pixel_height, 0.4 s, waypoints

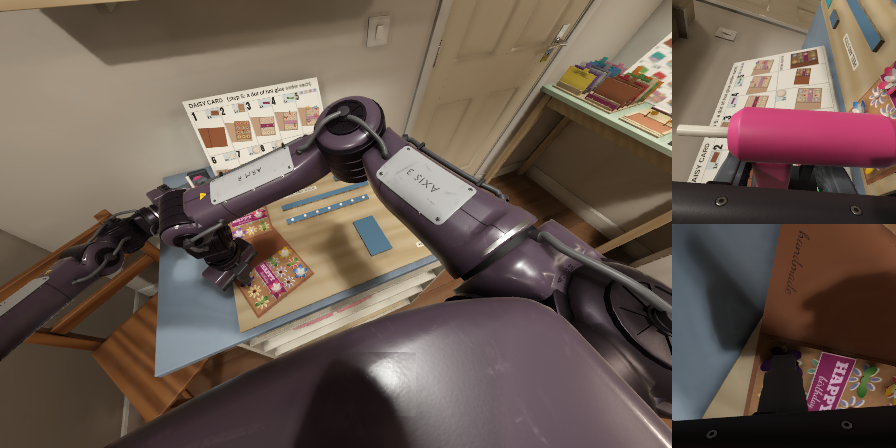R -239 571 222, 0 100 0, 51 -1 86, 0. L -356 456 434, 59 11 80, 8 98 -19, 48. Base. Head -23 55. Camera 599, 0 82 57, 100 0 0

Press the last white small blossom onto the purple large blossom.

R247268047500495500519 L206188144500500500499 B500500500
